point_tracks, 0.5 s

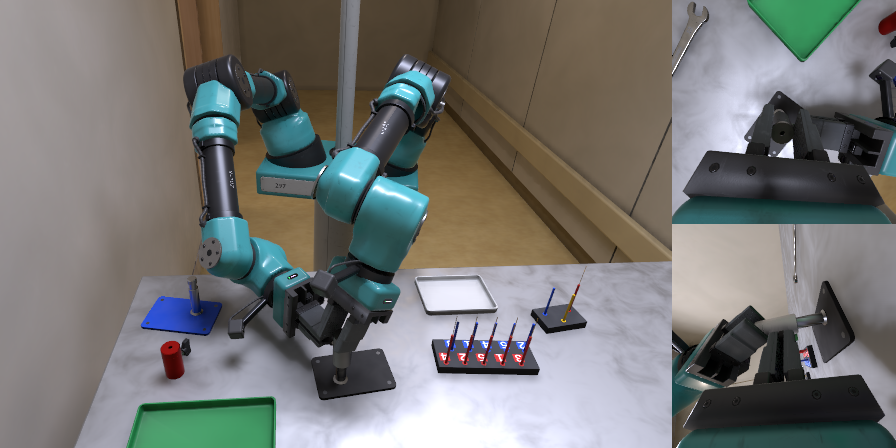R -18 165 720, 64 51 -57, -11 80 59, 5. L 4 158 666, -38 90 22, -63 -43 64, 27. Camera 589, 4 -85 -53
0: (278.5, 285.0, 0.789)
1: (324.0, 325.9, 0.713)
2: (322.5, 336.7, 0.728)
10: (371.6, 259.9, 0.639)
11: (327.3, 325.3, 0.681)
12: (348.3, 344.5, 0.651)

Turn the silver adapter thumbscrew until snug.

0: (278.1, 285.1, 0.789)
1: (324.3, 319.0, 0.702)
2: (320.6, 344.6, 0.738)
10: (371.4, 261.0, 0.640)
11: (332.9, 331.4, 0.674)
12: (342.0, 339.7, 0.661)
